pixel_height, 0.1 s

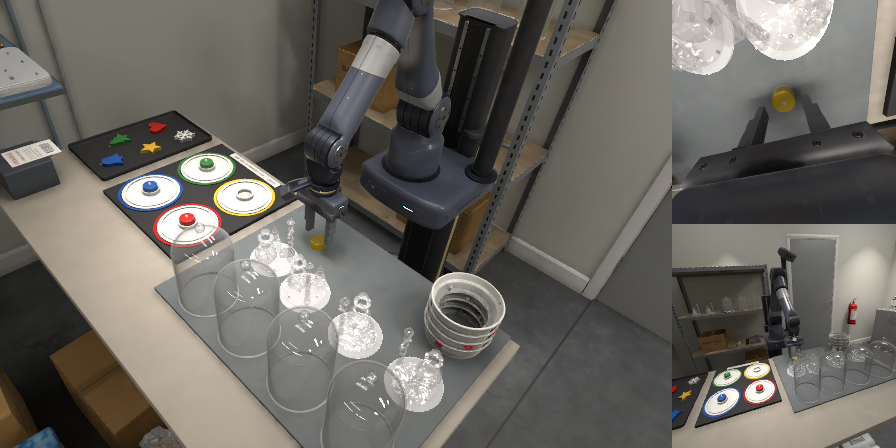R 20 710 793, 0 100 0, -72 0 69, 50. Base. Camera 763, 5 65 76, 100 -8 0

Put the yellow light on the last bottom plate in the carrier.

R318232048500500500500 B500500500
